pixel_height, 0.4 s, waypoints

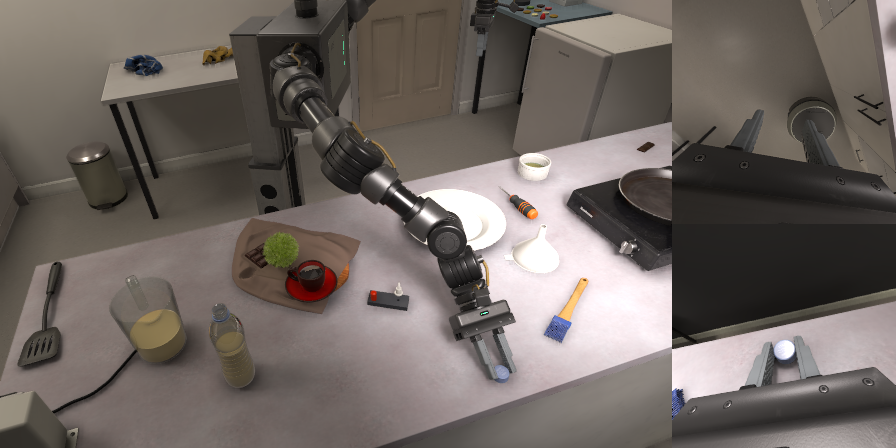R 265 778 515, 26 55 -80, -95 1 -31, 29. L 464 542 1610, 0 100 0, -41 0 -91, 55. Base. Camera 796, -4 62 78, 100 6 0

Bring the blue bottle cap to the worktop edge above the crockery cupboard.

R503356050500499499497 L480048254 B500500500
